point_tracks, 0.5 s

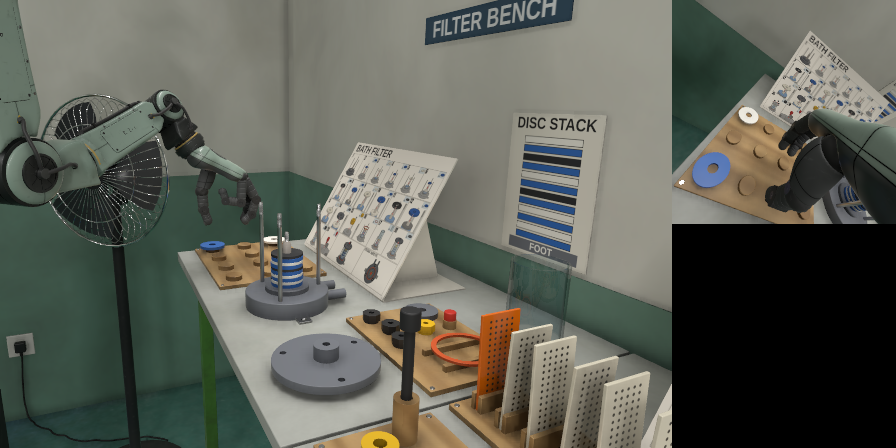R -246 -17 1142, -1 97 22, 96 -5 28, 62, tips 19 16 149, 31 96 150, 8 97 150, -14 49 80. Base. Camera 353, 1 -97 -23
0: (223.4, 162.0, 1.116)
1: (206.8, 216.5, 1.131)
2: (243.8, 214.6, 1.154)
3: (0.019, 0.016, 0.149)
4: (0.031, 0.096, 0.150)
5: (0.008, 0.097, 0.150)
6: (-0.014, 0.049, 0.080)
base: (0.000, 0.000, 0.000)

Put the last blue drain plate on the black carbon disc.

0: (209.2, 177.6, 1.198)
1: (194.1, 228.6, 1.210)
2: (228.3, 225.5, 1.243)
6: (-0.014, 0.048, 0.080)
